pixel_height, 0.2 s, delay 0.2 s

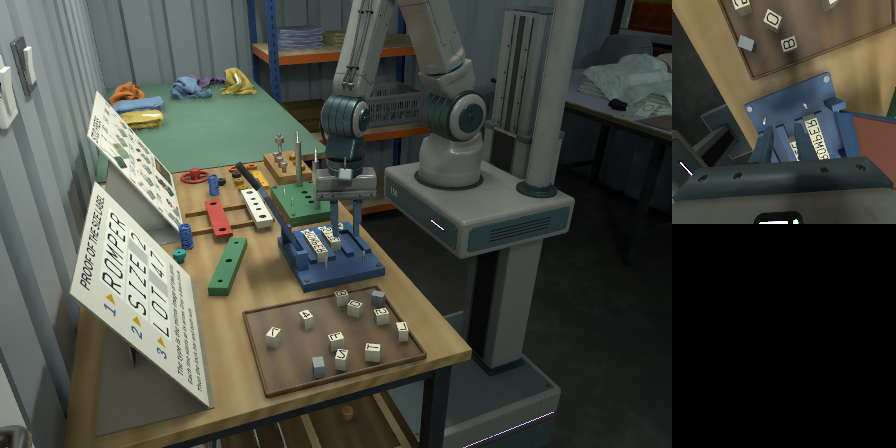R 12 475 900, 0 100 0, -100 0 -7, 29. Base. Camera 569, -1 46 89, 100 1 0

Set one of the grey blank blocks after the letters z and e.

R358260096500564500500 B500500500
